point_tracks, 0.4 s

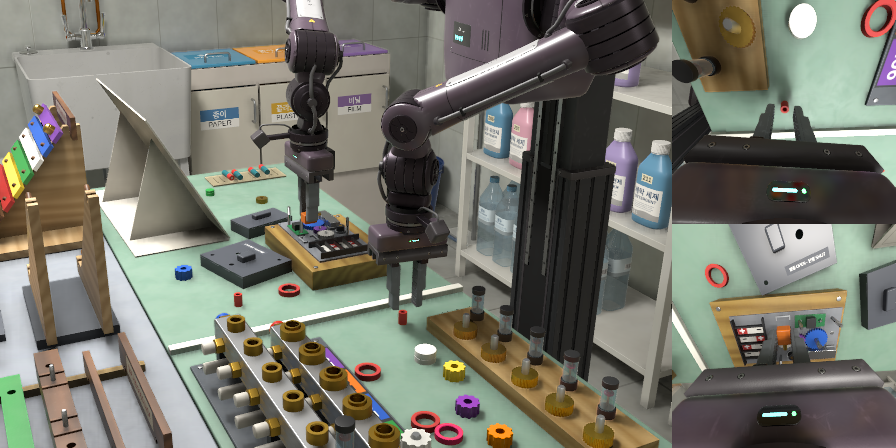R -49 -21 1472, 0 93 37, -43 -33 84, 18. L 106 115 1262, 0 93 37, -95 11 -29, 27. Base. Camera 613, 0 -93 -37
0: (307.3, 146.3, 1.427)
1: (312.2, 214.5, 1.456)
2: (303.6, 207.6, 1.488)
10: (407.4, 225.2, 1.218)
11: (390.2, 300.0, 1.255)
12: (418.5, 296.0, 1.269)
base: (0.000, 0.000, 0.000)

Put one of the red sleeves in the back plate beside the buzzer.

0: (307.6, 160.3, 1.435)
1: (311.5, 227.2, 1.466)
2: (304.7, 221.5, 1.492)
10: (406.7, 225.0, 1.219)
11: (389.7, 299.8, 1.256)
12: (418.0, 295.7, 1.270)
